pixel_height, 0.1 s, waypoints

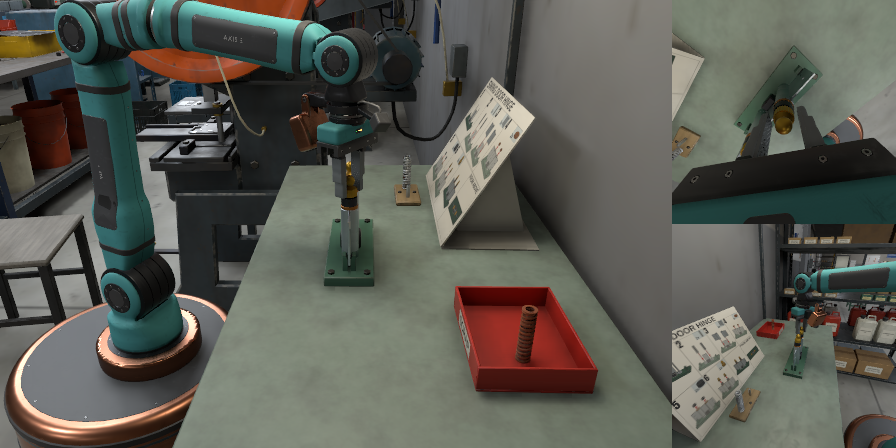R 15 340 889, 0 100 0, -64 0 -77, 36. Camera 498, -1 42 91, 100 2 0

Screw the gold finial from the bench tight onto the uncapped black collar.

R348186158500504500464
